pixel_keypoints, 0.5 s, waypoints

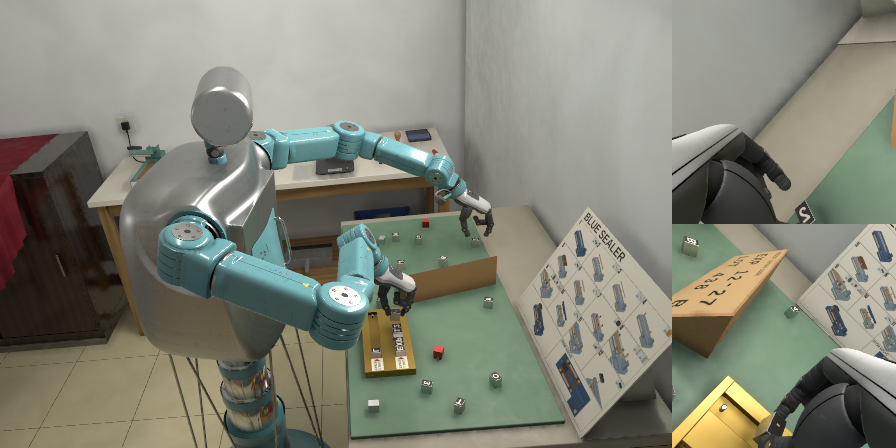R 143 208 1343, -4 87 49, 100 3 2, 8, tips 16 31 123, 16 62 125, 7 45 63. L 412 25 1644, 10 87 48, -99 2 17, 22, tips 15 -21 124, 15 -73 125, 6 -44 74. Base. Camera 912, -10 -87 -48

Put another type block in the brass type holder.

R564576508556638506563639506t502517494i502484494m500500501 L640457500633511500644511500t500500500i500501500m500500500 B500500500
